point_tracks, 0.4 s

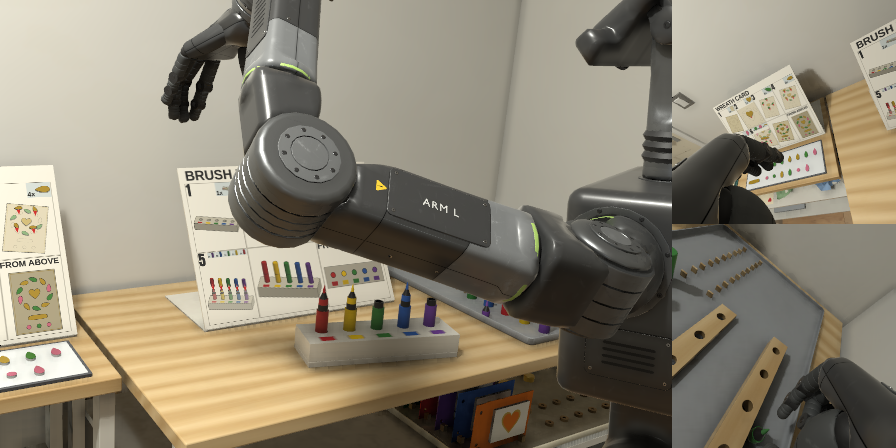R 551 113 1670, -8 96 25, -55 -26 79, 14, tips 15 26 124, 15 67 125, 7 43 74, -10 40 66, -21 39 60. L -140 -133 974, -8 97 25, 81 21 -55, 96, tips 15 12 123, 21 -106 124, 4 -106 125, -13 -107 122, -28 -104 102. Base. Camera 543, 8 -97 -25
0: (601.0, 221.7, 1.640)
1: (598.0, 278.1, 1.656)
2: (585.1, 273.2, 1.683)
3: (0.015, 0.026, 0.124)
4: (0.015, 0.067, 0.125)
5: (0.007, 0.043, 0.074)
6: (-0.010, 0.040, 0.066)
7: (-0.021, 0.039, 0.060)
10: (227.4, 18.0, 0.945)
11: (258.1, 123.1, 0.943)
12: (190.1, 110.8, 1.006)
13: (0.015, 0.012, 0.123)
14: (0.021, -0.106, 0.124)
15: (0.004, -0.106, 0.125)
16: (-0.013, -0.107, 0.122)
17: (-0.028, -0.104, 0.102)
base: (0.000, 0.000, 0.000)

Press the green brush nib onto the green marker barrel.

0: (599.9, 221.7, 1.639)
1: (596.8, 278.0, 1.656)
2: (584.2, 273.2, 1.682)
4: (0.016, 0.067, 0.125)
5: (0.007, 0.044, 0.074)
6: (-0.010, 0.040, 0.065)
10: (227.3, 18.1, 0.945)
11: (257.9, 123.2, 0.942)
12: (190.0, 110.9, 1.006)
